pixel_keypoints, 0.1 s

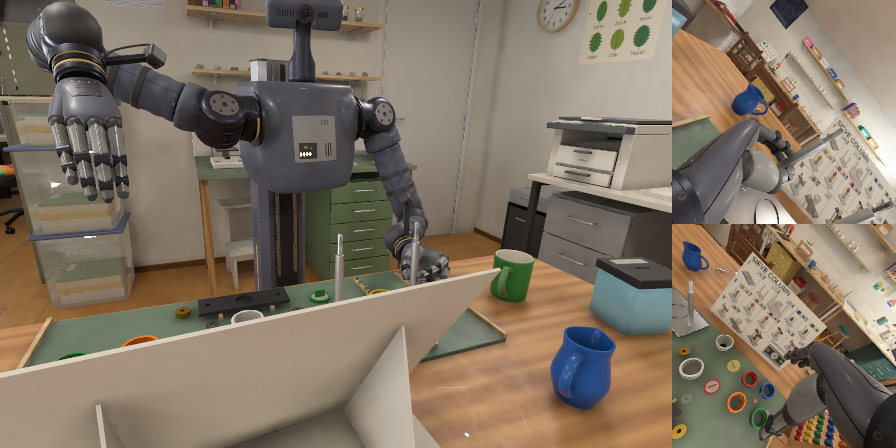R -303 -58 516, -2 95 31, 55 27 -79, 96, tips 15 -12 123, 21 106 124, 4 106 125, -13 107 122, -28 104 102. L 138 91 659, -50 26 -82, -86 -18 47, 9, tips 15 -34 124, 24 -58 126, 6 -59 125, -10 -43 56, -22 -42 51. Base. Camera 411, 2 -95 -31

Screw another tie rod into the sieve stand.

L598547502572580499583584506t501487496i499507498m500506497r500500500l500500500 B500500500
